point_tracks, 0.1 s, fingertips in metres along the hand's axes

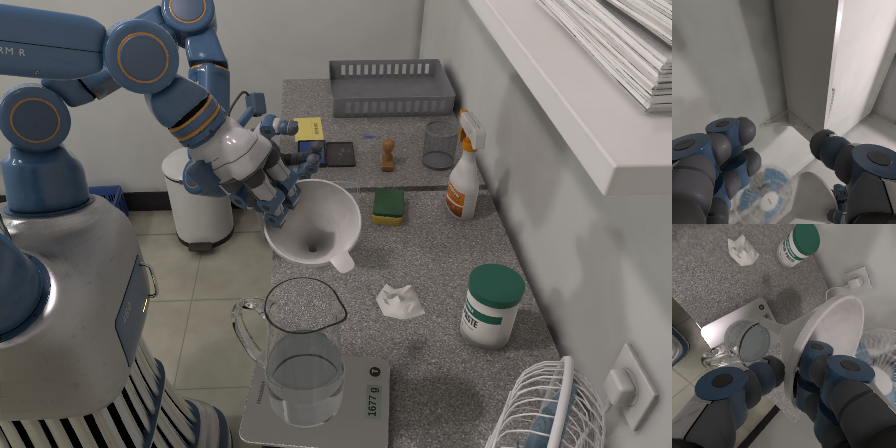R -79 -25 680, 54 66 52, 70 -1 -72, 1, tips 0 -10 115, 15 13 119, -15 13 119. L -60 -132 925, 80 -22 -55, -56 -58 -59, 40, tips 0 32 116, 15 -31 118, -15 -30 118. Camera 782, 0 -78 -63
0: (202.9, 127.1, 0.618)
1: (264.1, 202.2, 0.688)
2: (274.8, 201.5, 0.673)
3 thumb: (0.000, -0.010, 0.115)
4 index: (0.015, 0.013, 0.119)
5 middle: (-0.015, 0.013, 0.119)
10: (245.4, 162.5, 0.991)
11: (286.9, 129.8, 0.907)
12: (308.9, 154.1, 0.943)
13 thumb: (0.000, 0.032, 0.116)
14 index: (0.015, -0.031, 0.118)
15 middle: (-0.015, -0.030, 0.118)

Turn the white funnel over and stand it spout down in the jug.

0: (195.2, 127.2, 0.631)
1: (256.9, 207.1, 0.687)
2: (267.2, 204.2, 0.673)
3 thumb: (0.000, -0.006, 0.112)
4 index: (0.017, 0.001, 0.113)
5 middle: (-0.016, 0.003, 0.113)
10: (245.4, 162.4, 0.991)
11: (286.8, 129.7, 0.907)
12: (309.1, 154.2, 0.943)
13 thumb: (0.000, 0.033, 0.116)
